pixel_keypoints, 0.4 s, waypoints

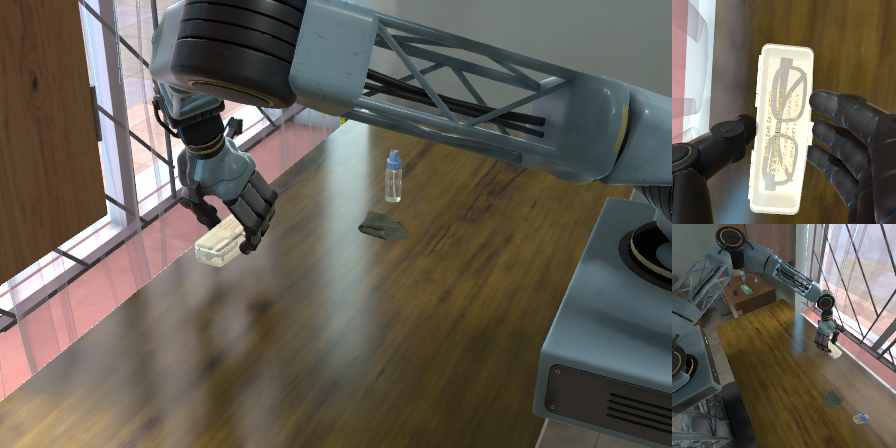R -168 2 1417, 14 67 73, 92 18 -34, 49, tips 0 -36 176, 30 31 177, 0 36 178, -30 35 178. Camera 752, 0 -88 -48

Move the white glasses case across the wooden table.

R374454513378524510406533514t500514497i500496499m500490498r500490498
